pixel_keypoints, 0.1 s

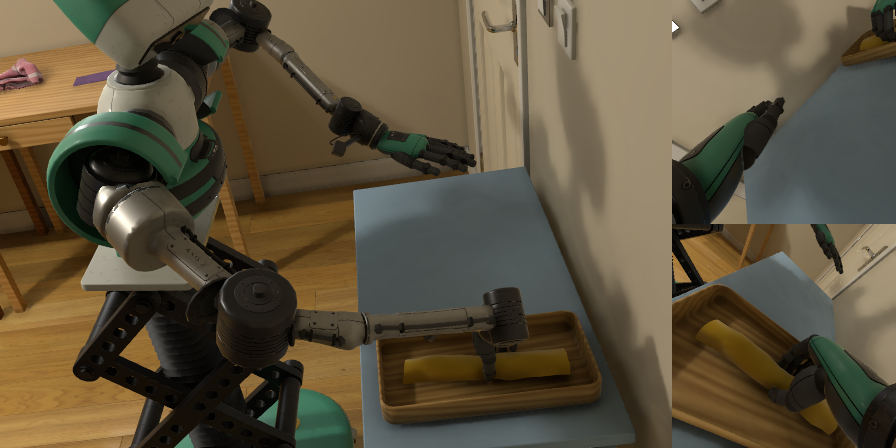R 239 217 1211, 16 80 58, -1 -59 81, 29, tips 17 21 125, 21 66 126, 4 65 125, -12 63 122, -28 61 110. L 187 -75 1557, 48 80 35, -78 21 58, 30, tips 56 -104 74, 27 -143 97, 5 -153 102, -17 -145 98, -40 -123 85. Base. Camera 1673, -16 -82 -55

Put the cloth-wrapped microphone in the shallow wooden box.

R646622500653730493646683506t498491499i500515499m500515500r500514499l500519500 L564369500579449501602439499t499500501i500500500m500500500r499501500l500500500 B500500500
